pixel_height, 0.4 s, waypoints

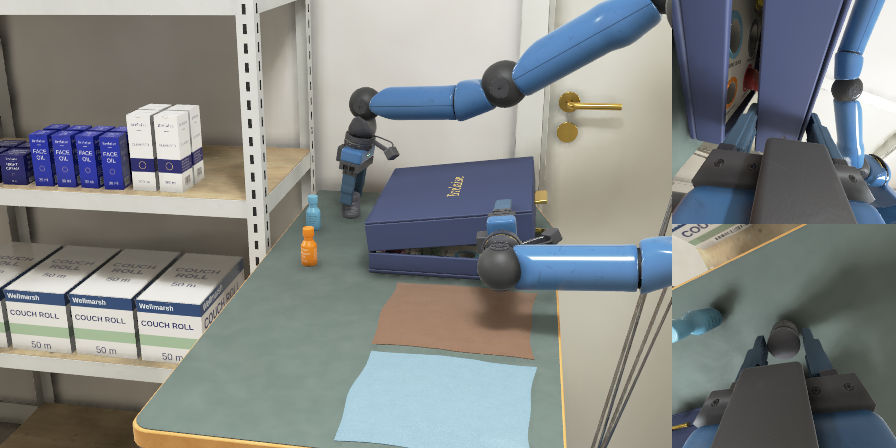R 24 608 1926, -16 99 7, 39 0 92, 51. L 309 545 1526, 22 1 97, -12 -99 3, 68. Base. Camera 661, -1 33 94, 100 2 0

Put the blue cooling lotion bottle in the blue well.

R350194053500500500494 L504222117500500500499 B500500500
